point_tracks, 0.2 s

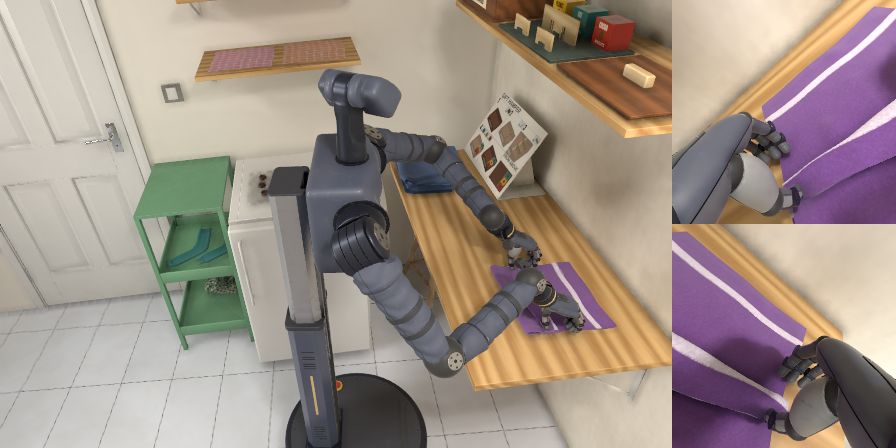R 612 276 1379, 12 80 59, 99 -16 2, 41, tips 15 19 125, 21 76 125, 4 75 125, -13 76 122, -28 78 109. L 589 132 1577, 11 80 59, -99 11 4, 41, tips 15 -20 125, 21 -75 125, 4 -76 125, -12 -76 122, -27 -78 109. Base. Camera 1103, -7 -80 -59
0: (562.8, 291.5, 1.308)
1: (545.4, 324.4, 1.378)
2: (566.9, 320.8, 1.379)
3: (0.015, 0.019, 0.125)
4: (0.021, 0.076, 0.125)
5: (0.004, 0.075, 0.125)
6: (-0.013, 0.076, 0.122)
7: (-0.028, 0.078, 0.109)
10: (525.3, 235.1, 1.505)
11: (511.4, 265.8, 1.578)
12: (530.7, 263.7, 1.575)
13: (0.015, -0.020, 0.125)
14: (0.021, -0.075, 0.125)
15: (0.004, -0.076, 0.125)
16: (-0.012, -0.076, 0.122)
17: (-0.027, -0.078, 0.109)
base: (0.000, 0.000, 0.000)

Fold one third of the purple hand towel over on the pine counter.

0: (566.7, 291.6, 1.310)
1: (549.7, 324.4, 1.380)
2: (570.4, 321.0, 1.381)
3: (0.015, 0.021, 0.125)
5: (0.004, 0.076, 0.125)
10: (528.7, 235.4, 1.507)
11: (515.4, 266.1, 1.579)
12: (533.9, 263.9, 1.577)
13: (0.014, -0.022, 0.124)
